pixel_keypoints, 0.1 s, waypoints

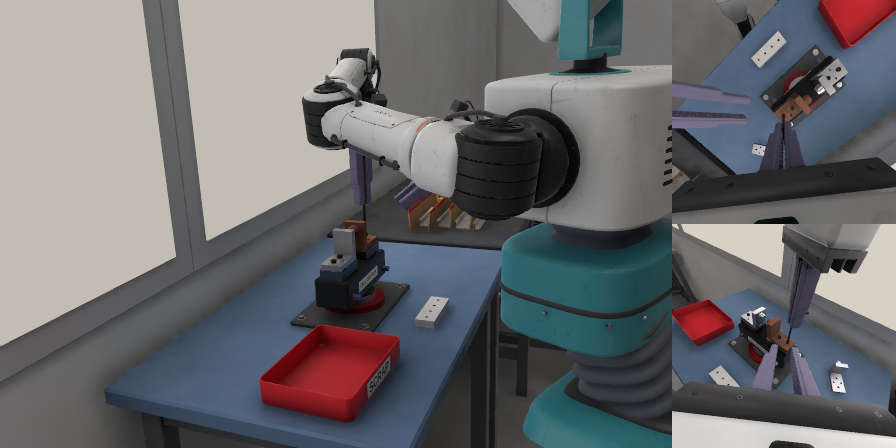R 138 -47 1254, -77 64 2, -19 -26 95, 24. L 53 -53 1252, 6 96 27, -83 20 -52, 4. Base. Camera 1355, -6 -96 -27

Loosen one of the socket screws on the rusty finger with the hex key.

R613407499570467500564460500 L521371498524461497525458500 B500500500
